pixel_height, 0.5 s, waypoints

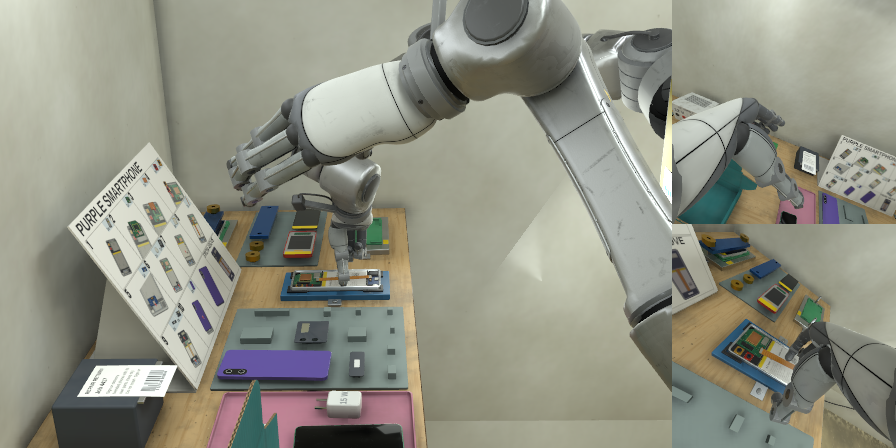R -11 608 1312, -5 100 -7, 4 7 100, 36, tips 13 15 126, 16 87 128, 7 47 80, -11 44 72. L -38 212 721, -33 62 71, 89 -5 46, 104, tips 9 10 133, 25 -112 135, 7 -113 135, -11 -113 131. Base. Camera 653, -1 36 93, 100 4 0

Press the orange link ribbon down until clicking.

R351266053509496524480t502512496i502483496m499500500r500500500 L303154442500500500500 B500500500
